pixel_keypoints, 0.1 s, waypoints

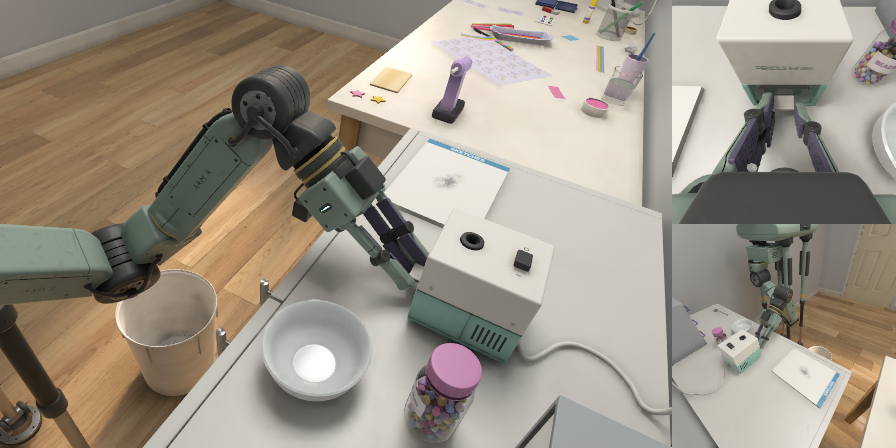R 83 50 565, 63 76 19, -46 56 -69, 25. Camera 1239, 10 -74 -67

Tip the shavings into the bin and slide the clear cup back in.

R507448498572554484566569514
